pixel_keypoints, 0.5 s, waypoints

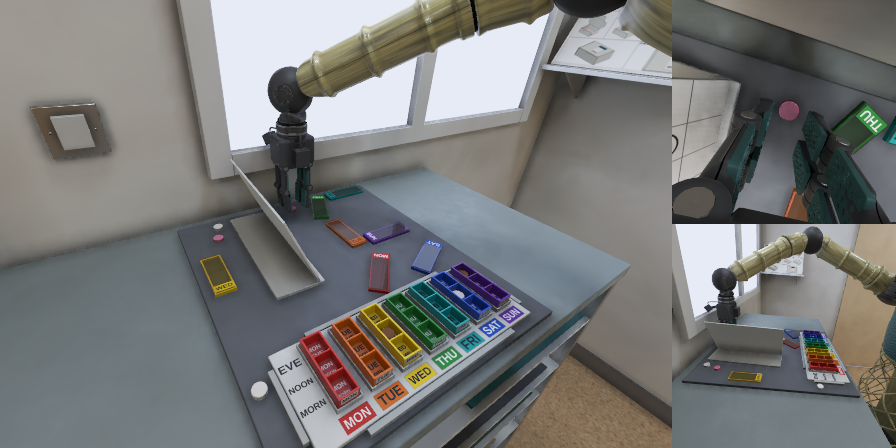R -97 -59 739, -5 85 53, 84 -26 48, 30. Base. Camera 398, 4 -85 -53

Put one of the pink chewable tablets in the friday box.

R457397514448475513468467513 B500500500
